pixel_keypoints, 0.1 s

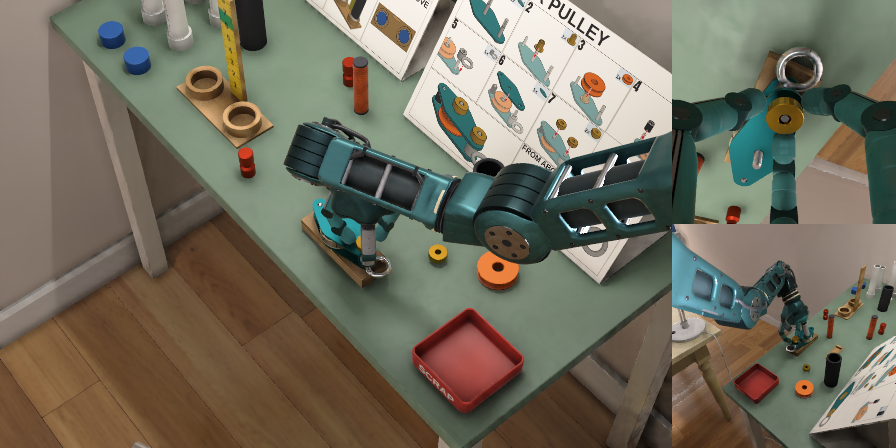R 41 24 1549, 2 61 80, -83 46 -32, 31, tips 0 -24 152, 21 12 153, -21 12 152. Base. Camera 1316, -3 -60 -80

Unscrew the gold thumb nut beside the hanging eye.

R528441500544519496512528504t500503500i497498500m502499500 B500500500
